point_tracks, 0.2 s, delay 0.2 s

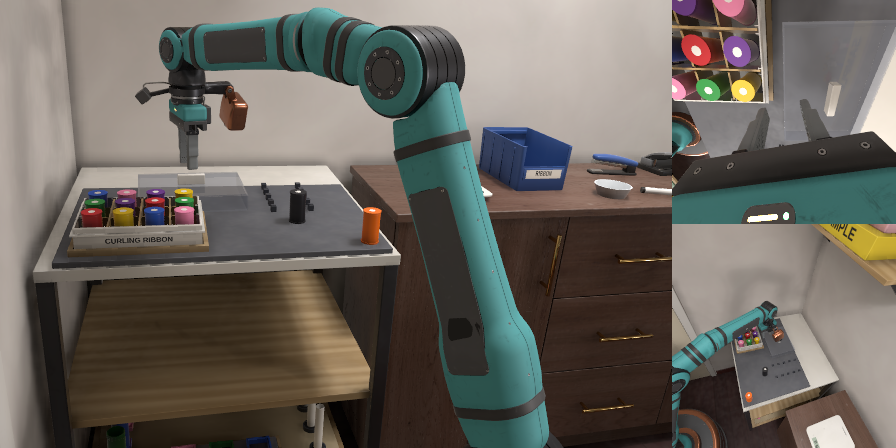R -307 -132 1294, -6 93 35, -48 -33 81, 44. Camera 481, 6 -93 -35
0: (186.2, 101.5, 1.252)
1: (192.1, 163.3, 1.268)
2: (183.3, 155.6, 1.320)

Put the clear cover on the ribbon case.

0: (188.0, 102.1, 1.329)
1: (190.6, 160.4, 1.343)
2: (188.4, 152.9, 1.400)
